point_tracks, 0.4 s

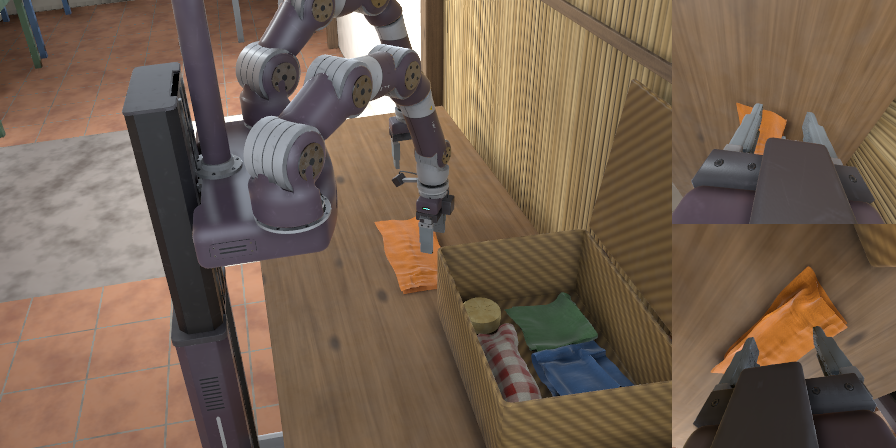R 226 31 1627, 8 83 55, -42 52 -74, 79. L 193 -165 1832, 7 84 54, 99 -14 8, 59. Base. Camera 1011, -8 -84 -54
0: (431.9, 192.1, 1.561)
1: (438.5, 225.1, 1.664)
2: (425.2, 248.1, 1.590)
10: (407.9, 118.0, 1.768)
11: (423.3, 158.2, 1.836)
12: (393.9, 162.1, 1.829)
base: (0.000, 0.000, 0.000)

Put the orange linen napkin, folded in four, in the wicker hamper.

0: (422.1, 187.4, 1.585)
1: (423.0, 218.8, 1.695)
2: (421.5, 244.3, 1.607)
10: (402.7, 109.9, 1.772)
11: (418.2, 150.3, 1.840)
12: (389.0, 154.2, 1.833)
